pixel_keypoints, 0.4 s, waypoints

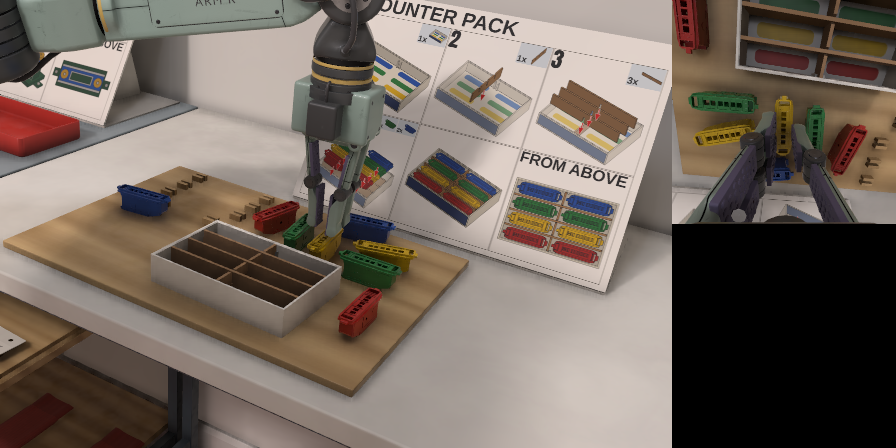R -10 -13 830, -10 90 43, -92 -25 31, 15. Camera 1236, 10 -90 -43

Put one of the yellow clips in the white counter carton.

R502329501506489502477478502
